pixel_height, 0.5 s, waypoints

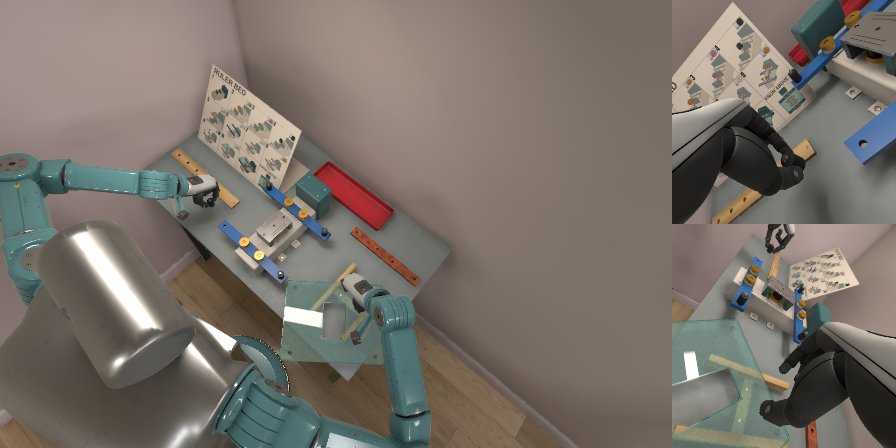R 108 948 255, 0 100 0, -48 0 88, 25, tips 15 19 124, 15 75 126, 6 43 74. L -310 1003 559, 0 100 0, -66 0 -75, 6, tips 15 -31 124, 16 -59 125, 7 -44 63. Base. Camera 1120, 6 90 44, 100 -7 0

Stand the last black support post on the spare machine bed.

R351297172500500500501t500500500i500500500m500500499 L221220115500501500494t501488496i502511496m500500500 B500500500
